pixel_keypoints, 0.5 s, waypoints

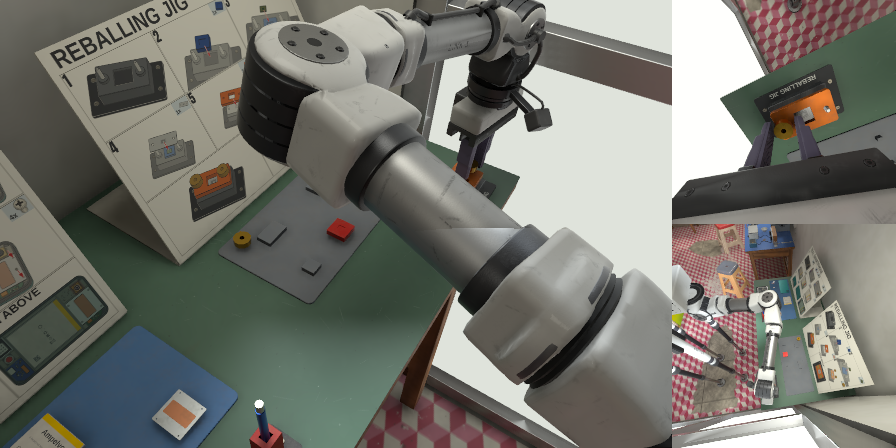R 208 -92 787, -3 69 72, -70 50 -51, 30. Base. Camera 546, 3 -69 -72

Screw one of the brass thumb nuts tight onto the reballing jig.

R652309500626398500638421500 B500500500
